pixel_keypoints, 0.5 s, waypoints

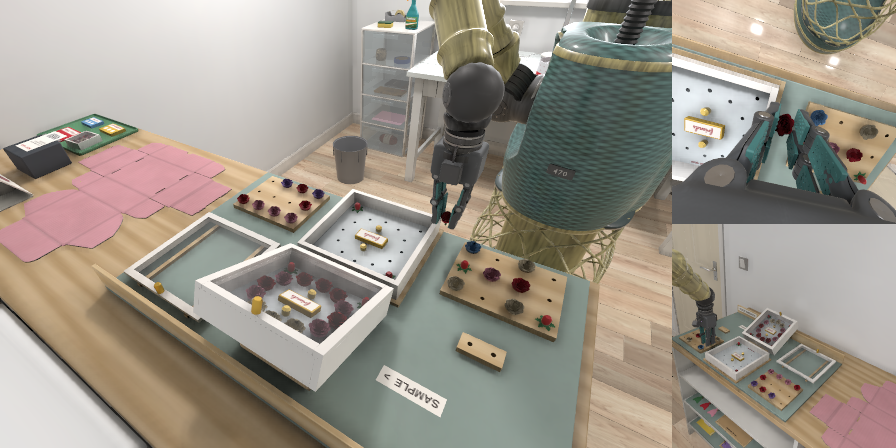R 219 -23 679, 4 77 64, 84 32 -44, 21. Base. Camera 528, -4 -77 -64

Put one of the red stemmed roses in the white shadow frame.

R563391585551464573566470579 B500500500
